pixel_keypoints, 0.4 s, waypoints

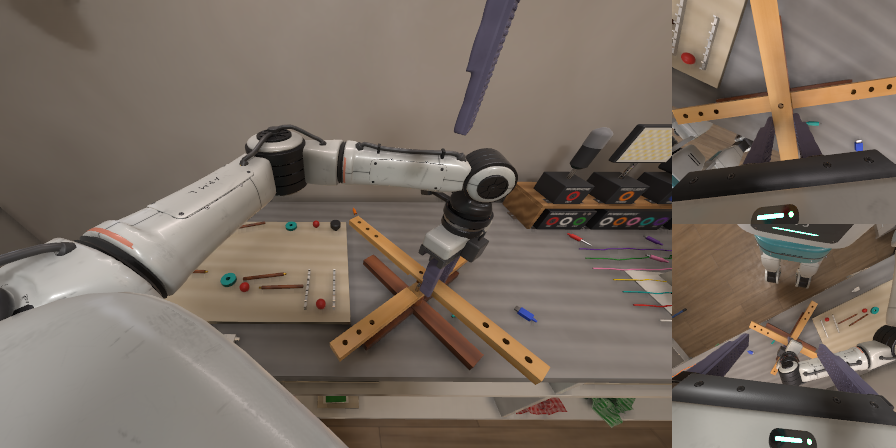R 170 -66 161, 0 76 64, -81 -37 44, 128. L 209 130 482, -1 77 64, 82 -36 44, 33. Base. Head 36 40. Camera 527, 0 -76 -64

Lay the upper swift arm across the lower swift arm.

R902060500 L616536505600590489594596520 B500500500
